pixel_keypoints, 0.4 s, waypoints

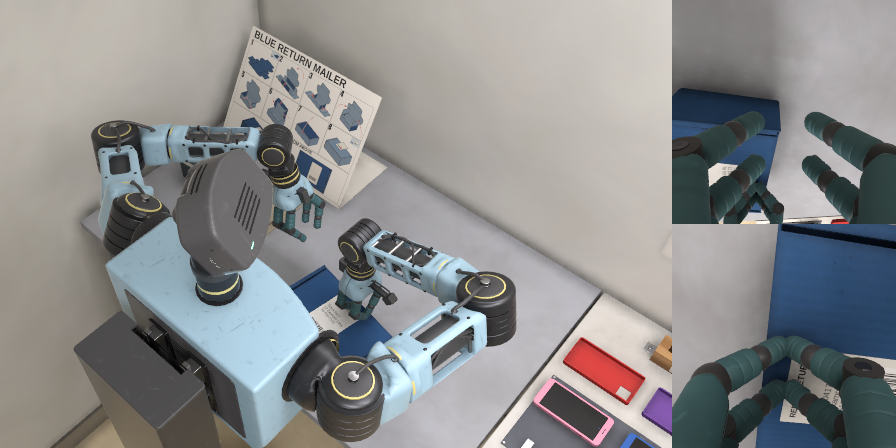R 49 175 1572, 1 65 76, -70 55 -46, 0, tips 19 -3 130, 19 7 131, -19 6 130, -19 -5 130. L -70 6 1624, 22 72 66, 67 -61 43, 28, tips 19 22 131, 19 -22 131, -19 -22 131, -19 22 131. Base. Camera 1410, 0 -64 -77

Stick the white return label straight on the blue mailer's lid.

R532561510535607510527618508t500514493i500477488m500480489r500520489 L452440500475492501458514500t500500500i500500500m500500500r500500500 B500500500
